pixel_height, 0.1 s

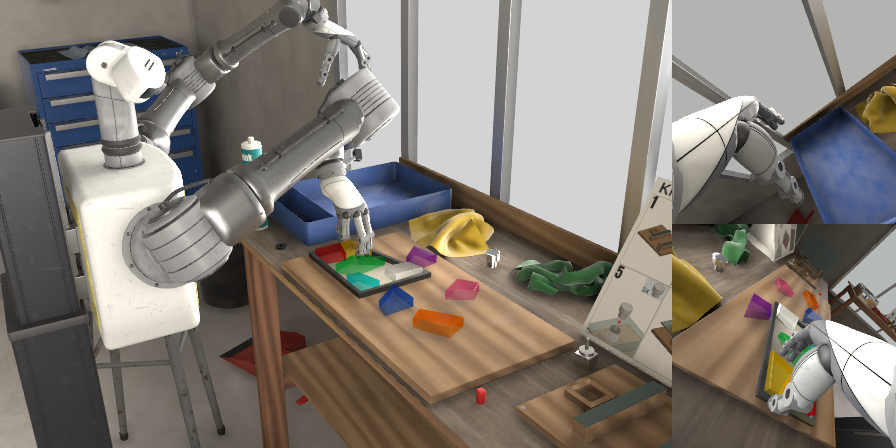R 13 644 1398, -2 100 0, 46 1 -89, 67, tips 12 9 134, 26 92 136, 7 92 136, -11 44 69. L 8 356 1745, 0 100 0, -90 0 -44, 104, tips 9 10 133, 25 -112 135, 6 -113 135, -11 -113 131. Camera 688, -2 39 92, 100 4 0

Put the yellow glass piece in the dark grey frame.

R352238056500500500501t500500500i500500500m500502499r500499502 L344077332500500500500
